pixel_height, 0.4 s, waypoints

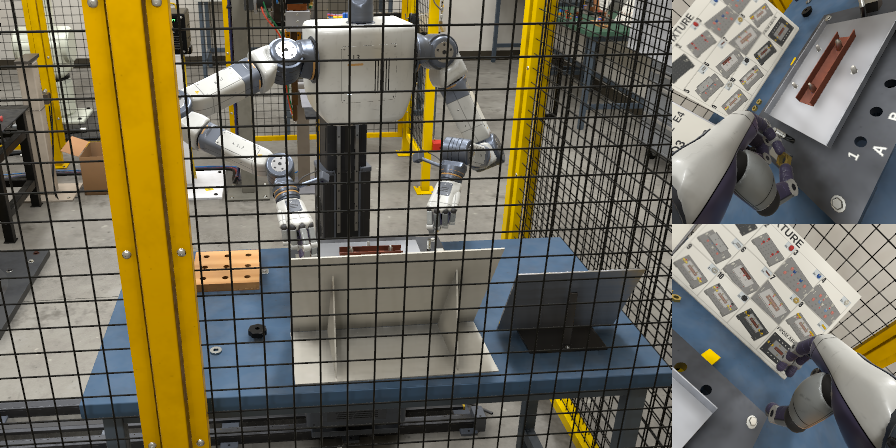R -73 789 1537, 9 97 -24, 30 -26 -92, 43, tips 15 18 124, 24 75 125, 6 76 126, -10 40 66, -21 39 60. L 260 823 1737, 0 100 0, 42 0 91, 5, tips 18 -32 106, 18 -61 108, 6 -44 65, -10 -42 58, -22 -42 52. Base. Camera 910, 0 42 91, 100 0 0

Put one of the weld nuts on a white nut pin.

R304255121500500500501t500500500i500500500r500500500l500500500 L401234084501553500495t500497499i501504498m500500500r500500500l500500500 B500500500
